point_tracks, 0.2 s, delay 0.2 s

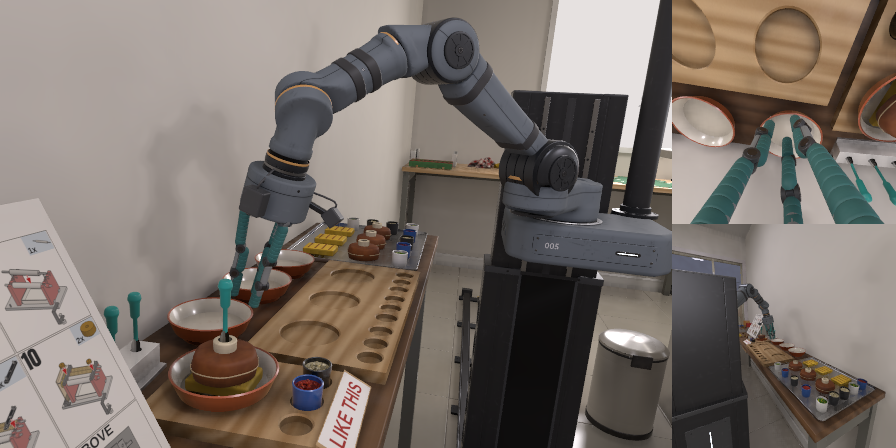R -136 104 785, -31 90 32, 54 44 -72, 30. Base. Camera 359, 5 -97 -22
0: (268.6, 220.3, 0.747)
1: (241.8, 281.2, 0.803)
2: (255.1, 298.0, 0.767)
base: (0.000, 0.000, 0.000)

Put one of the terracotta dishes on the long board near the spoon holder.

0: (269.5, 213.2, 0.787)
1: (244.3, 278.5, 0.825)
2: (252.2, 289.9, 0.782)
